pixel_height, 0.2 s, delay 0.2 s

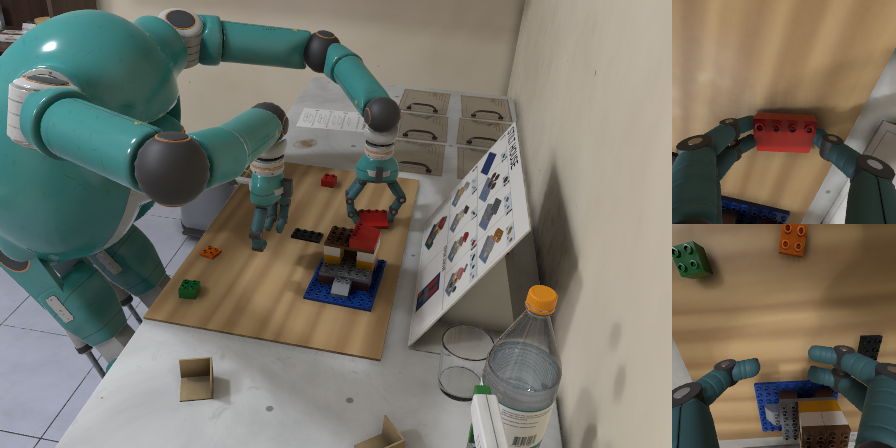R -99 659 1006, 0 100 -1, 26 1 97, 46, tips 0 -32 130, 12 31 131, -12 31 130. L 113 711 1198, -1 100 0, 100 1 3, 57, tips 0 38 145, 12 -37 146, -12 -37 146. Base. Camera 739, 2 52 85, 100 -4 0

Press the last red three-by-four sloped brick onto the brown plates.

R267238080t500500500i500500500m500500500 L373194082500532500485t500467490i500527494m500527494 B500500500
